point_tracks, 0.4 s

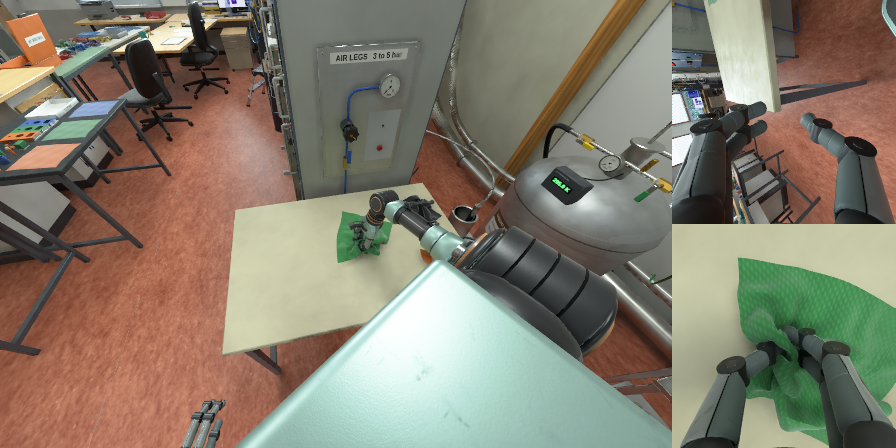R 90 79 895, -27 63 73, -26 -77 58, 0, tips 0 -6 146, 12 6 147, -12 7 147. L -272 438 522, 3 -21 98, -3 98 21, 37, tips 0 28 146, 12 -27 146, -12 -26 146. Base. Head -40 50. Camera 1541, 0 -64 -77
0: (369.6, 223.9, 0.808)
1: (358.9, 245.5, 0.889)
2: (357.2, 241.3, 0.901)
3: (0.000, -0.006, 0.146)
4: (0.012, 0.006, 0.147)
5: (-0.012, 0.007, 0.147)
10: (178.3, 486.0, 0.405)
11: (216.1, 425.9, 0.528)
12: (214.0, 405.7, 0.516)
13: (0.000, 0.028, 0.146)
14: (0.012, -0.027, 0.146)
15: (-0.012, -0.026, 0.146)
base: (0.000, 0.000, 0.000)
head: (-0.696, 0.872)

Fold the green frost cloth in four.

0: (365.6, 234.4, 0.778)
1: (354.9, 256.0, 0.858)
2: (353.1, 251.5, 0.870)
3: (0.000, 0.007, 0.140)
4: (0.012, -0.005, 0.142)
5: (-0.012, -0.004, 0.142)
10: (178.4, 486.0, 0.405)
11: (216.1, 425.9, 0.528)
12: (214.0, 405.6, 0.516)
14: (0.012, -0.027, 0.147)
15: (-0.012, -0.027, 0.147)
base: (0.000, 0.000, 0.001)
